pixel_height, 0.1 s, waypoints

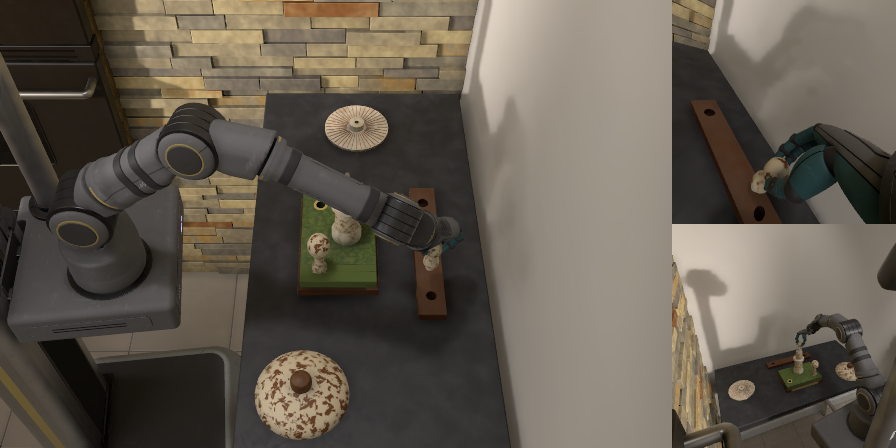R 171 1012 743, -6 98 16, 93 -1 37, 21, tips 13 22 104, 20 55 105, 5 56 105. Base. Camera 1134, 0 79 62, 100 0 0

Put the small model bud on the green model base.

R417200157499499501486t503526490i498486495m499486494 B500500500
